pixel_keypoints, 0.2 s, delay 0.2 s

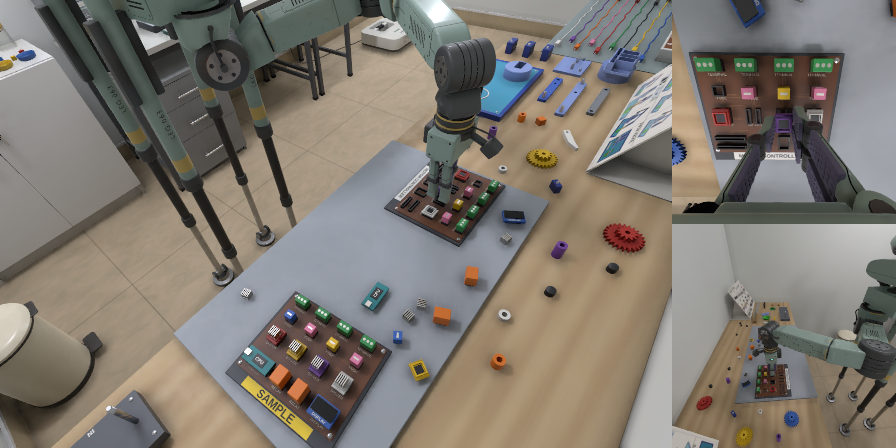R 214 -73 716, 10 65 75, -65 61 -45, 21. Base. Camera 570, -10 -65 -75

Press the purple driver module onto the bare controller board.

R613379518609445512600459519
